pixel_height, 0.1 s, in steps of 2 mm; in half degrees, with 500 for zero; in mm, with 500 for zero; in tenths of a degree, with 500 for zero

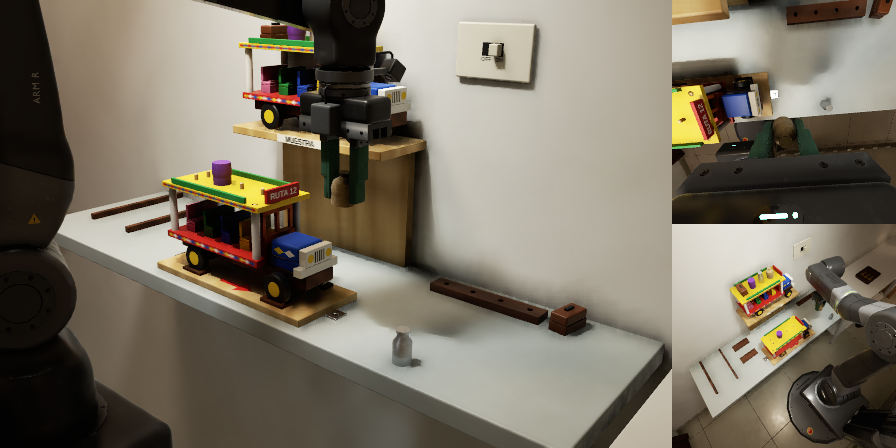R 12 234 839, 1 100 0, 75 -1 -66, 31. Base. Camera 1222, 0 32 95, 100 -1 0

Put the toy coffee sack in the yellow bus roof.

R312162507501500501490 B500500500
